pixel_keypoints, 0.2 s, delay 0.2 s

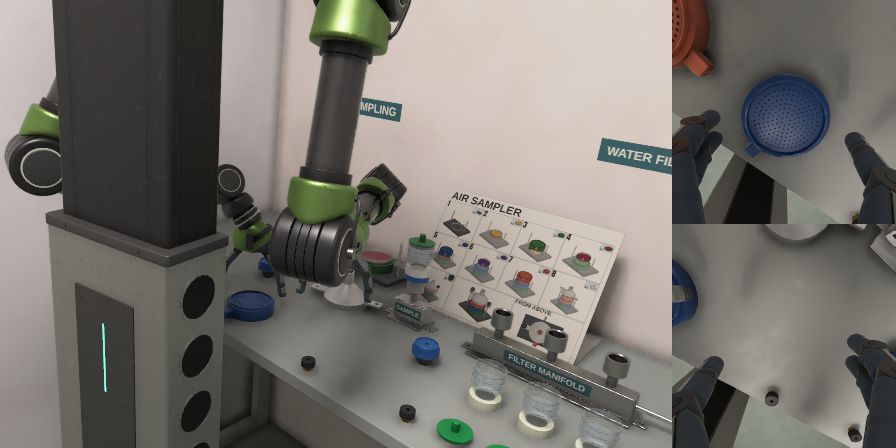R -3 136 1158, -10 95 30, 100 10 1, 122, tips 0 -70 145, 12 69 147, -12 69 147. L -188 138 1243, -10 95 30, 99 12 -6, 122, tips 0 70 146, 12 -69 146, -12 -69 147. Base. Camera 582, 9 -95 -30

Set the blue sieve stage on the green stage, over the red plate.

R503515500466592500530602500t500500500i500500500m500500500 L417523505445605504385593504t500497501i500502500m500502501 B500500500
